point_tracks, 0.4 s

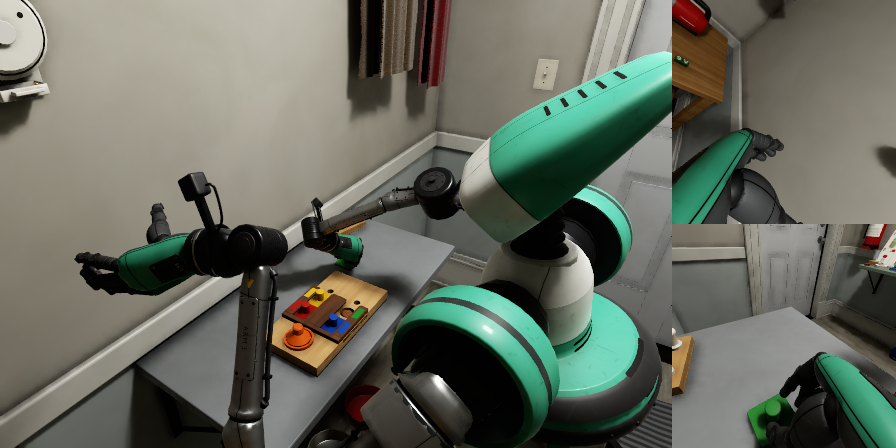R 34 94 1304, -4 47 88, 100 -5 7, 19, tips 15 23 124, 15 71 126, 6 44 74, -10 40 66, -22 39 59. L -298 16 612, -66 -34 68, 69 -62 37, 96, tips 15 12 123, 21 -106 124, 4 -106 125, -13 -107 122, -28 -104 102. Base. Camera 771, -1 -87 -50
0: (349.0, 236.7, 1.198)
1: (339.9, 254.8, 1.303)
2: (353.0, 254.0, 1.305)
3: (0.015, 0.023, 0.124)
4: (0.015, 0.071, 0.126)
5: (0.006, 0.044, 0.074)
6: (-0.010, 0.040, 0.066)
7: (-0.022, 0.039, 0.059)
10: (154.3, 269.1, 0.531)
11: (157.0, 209.1, 0.633)
12: (84.7, 261.2, 0.591)
13: (0.015, 0.012, 0.123)
14: (0.021, -0.106, 0.124)
15: (0.004, -0.106, 0.125)
16: (-0.013, -0.107, 0.122)
17: (-0.028, -0.104, 0.102)
base: (0.000, 0.000, 0.000)

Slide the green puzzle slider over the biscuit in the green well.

0: (348.7, 240.4, 1.213)
1: (339.6, 257.9, 1.318)
2: (352.6, 257.2, 1.321)
4: (0.015, 0.070, 0.126)
6: (-0.010, 0.040, 0.065)
7: (-0.021, 0.039, 0.059)
10: (154.2, 269.2, 0.531)
11: (156.9, 209.1, 0.633)
12: (84.5, 261.3, 0.591)
